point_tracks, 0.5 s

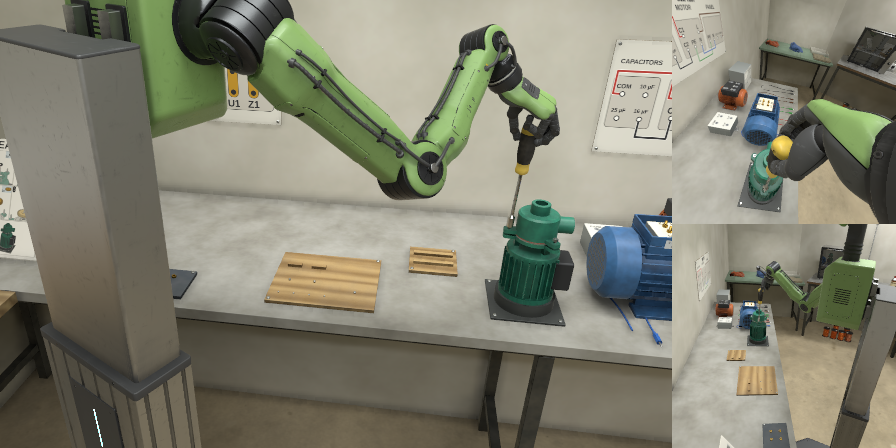R 384 -174 1171, 9 68 73, 94 19 -29, 26, tips 17 26 124, 24 67 125, 6 65 124, -10 44 56. Base. Camera 767, 2 -89 -46
0: (537.8, 84.3, 1.084)
1: (516.2, 134.0, 1.178)
2: (539.9, 137.3, 1.165)
3: (0.017, 0.026, 0.124)
4: (0.024, 0.067, 0.125)
5: (0.006, 0.065, 0.124)
6: (-0.010, 0.044, 0.056)
base: (0.000, 0.000, 0.000)

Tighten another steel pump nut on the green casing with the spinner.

0: (532.9, 85.2, 1.092)
1: (515.8, 135.0, 1.184)
2: (531.6, 136.6, 1.176)
3: (0.015, 0.042, 0.119)
4: (0.023, 0.060, 0.123)
5: (0.006, 0.059, 0.122)
